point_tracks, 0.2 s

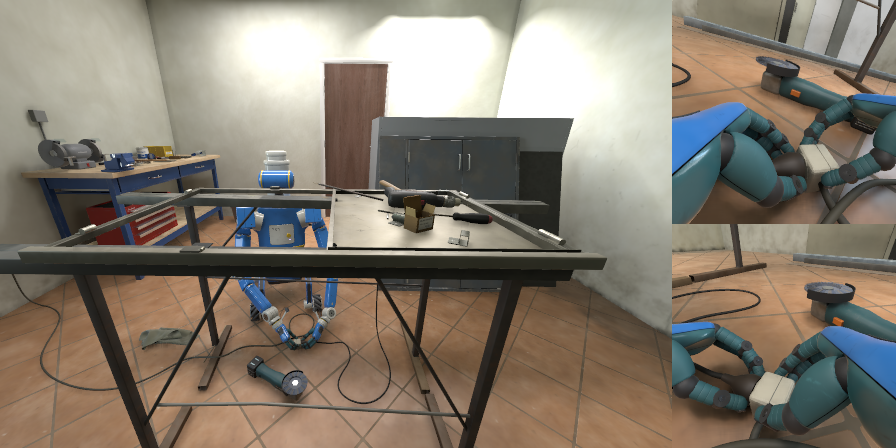R -229 685 1439, 62 69 39, 21 32 -92, 36, tips 19 18 125, 21 69 126, 5 68 125. L -188 689 1452, -82 58 3, -21 -34 92, 26, tips 15 -26 124, 22 -68 125, 5 -67 126. Base. Camera 1167, 1 -94 -34
0: (280.6, 331.2, 1.392)
1: (294.9, 338.4, 1.464)
2: (295.5, 345.8, 1.413)
3: (0.019, 0.018, 0.125)
4: (0.021, 0.069, 0.126)
5: (0.005, 0.068, 0.125)
10: (319.4, 329.9, 1.449)
11: (302.2, 338.6, 1.473)
12: (303.0, 344.7, 1.431)
13: (0.015, -0.026, 0.124)
14: (0.022, -0.068, 0.125)
15: (0.005, -0.067, 0.126)
base: (0.000, 0.000, 0.000)

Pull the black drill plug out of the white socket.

0: (278.9, 332.2, 1.391)
1: (293.7, 340.0, 1.456)
2: (294.1, 345.4, 1.419)
3: (0.019, 0.053, 0.114)
4: (0.020, 0.046, 0.118)
5: (0.005, 0.057, 0.121)
10: (321.3, 330.9, 1.455)
11: (303.6, 339.9, 1.469)
12: (304.1, 344.0, 1.440)
13: (0.012, -0.055, 0.113)
14: (0.020, -0.052, 0.120)
15: (0.005, -0.050, 0.119)
